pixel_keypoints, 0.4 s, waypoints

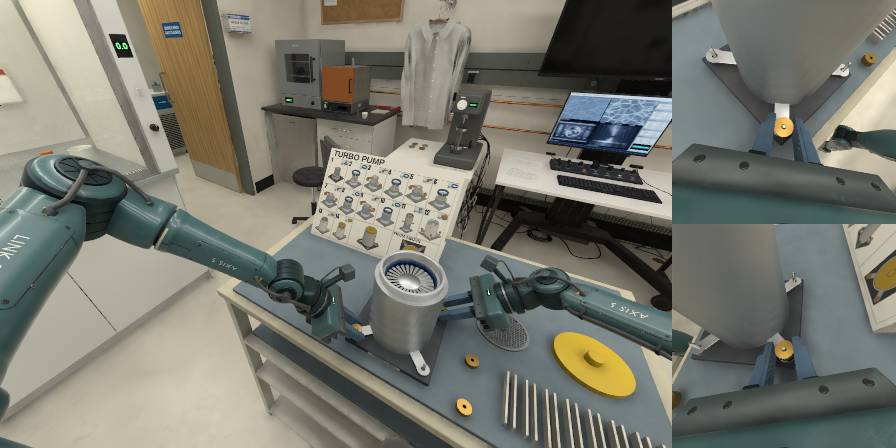R 249 199 593, -76 37 54, 28 -55 78, 24. L 44 227 554, 64 60 48, 8 57 -82, 24. Base. Head 11 34. Camera 551, 0 -82 -57

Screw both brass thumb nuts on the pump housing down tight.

R664622468605632516607622482 L484606527519660518520648482
